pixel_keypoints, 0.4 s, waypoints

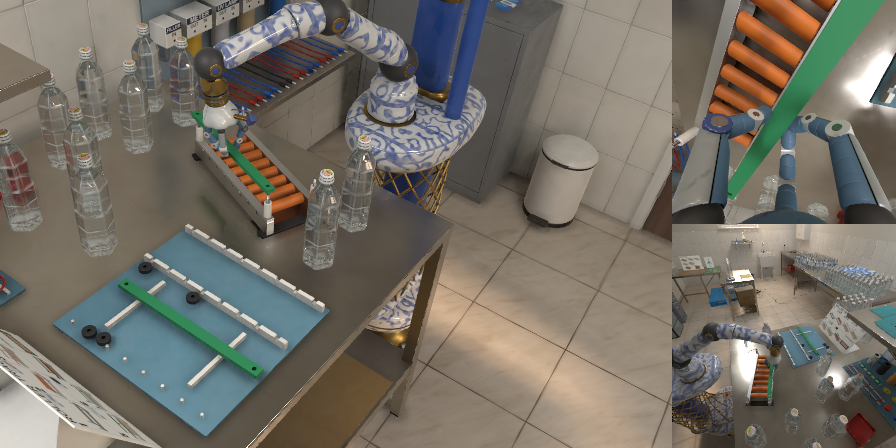R -277 -191 1779, 5 70 71, -82 44 -37, 16, tips 0 -24 146, 6 10 141, -7 10 141. Base. Camera 1200, 9 -75 -66

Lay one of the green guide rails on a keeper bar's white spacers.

R383332502396386500389391504t500523489i488487490m512487490 B500500500
